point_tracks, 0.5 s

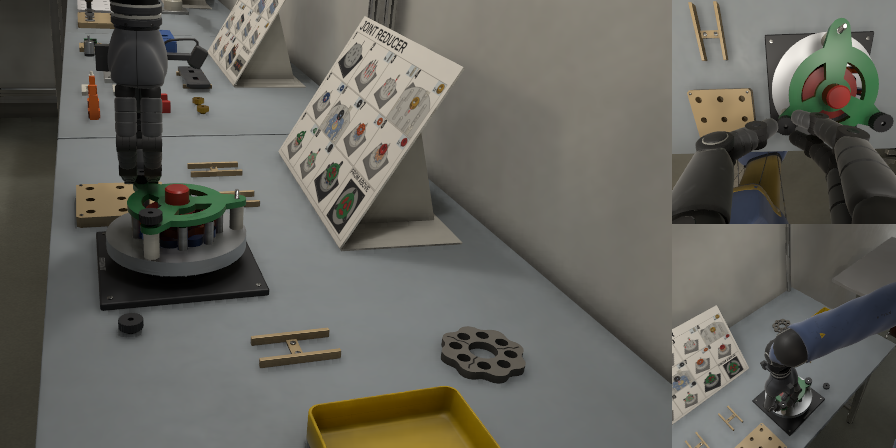R -256 -80 936, -8 91 41, 22 41 -88, 15, tips 0 -19 176, 15 19 178, -15 18 178. Base. Camera 450, 8 -91 -41
0: (137.3, 71.4, 0.887)
1: (140.5, 158.0, 0.952)
2: (140.0, 167.1, 0.921)
3: (0.000, -0.019, 0.176)
4: (0.015, 0.019, 0.178)
5: (-0.015, 0.018, 0.178)
base: (0.000, 0.000, 0.000)

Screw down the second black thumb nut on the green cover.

0: (139.5, 71.4, 0.887)
1: (149.1, 161.0, 0.943)
2: (135.6, 164.1, 0.928)
3: (0.000, -0.011, 0.173)
4: (0.015, 0.013, 0.176)
5: (-0.015, 0.011, 0.176)
